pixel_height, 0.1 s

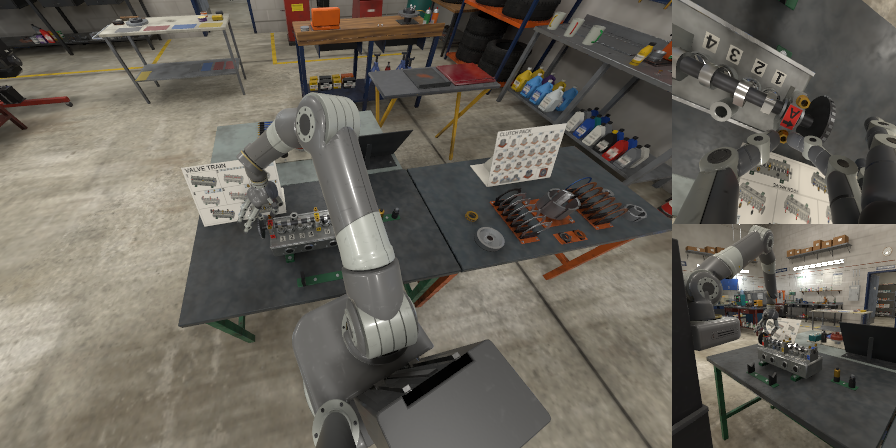R -285 756 582, -6 100 -5, -81 -8 -57, 8, tips 0 -18 176, 30 109 169, 0 14 177, -30 110 167. Base. Head -26 55. Camera 960, 0 82 58, 100 0 0

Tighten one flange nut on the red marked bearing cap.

R267214204500549499492t500507498i500493504m500489496r500492504 B500500500 E501500
